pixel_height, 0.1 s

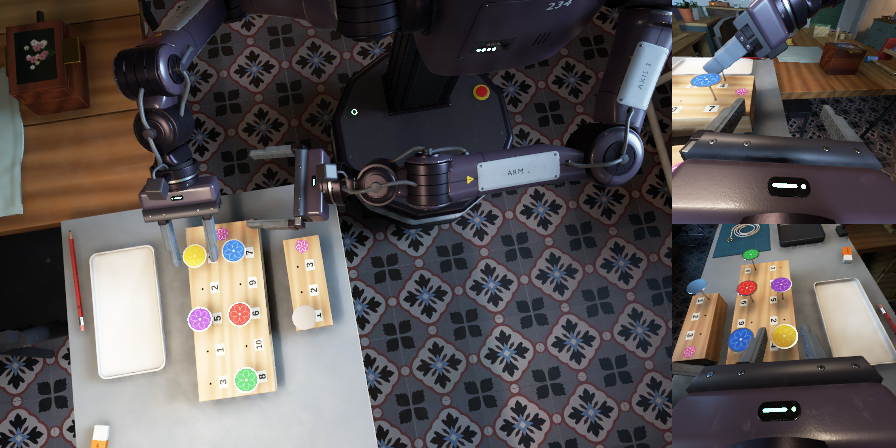R -216 865 124, 11 57 -81, -99 0 -13, 49. L -124 891 240, -97 25 1, 1 2 100, 110. Camera 943, 1 98 20, 100 -1 0

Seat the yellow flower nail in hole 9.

R193254077500500500500 L256189046502500498500
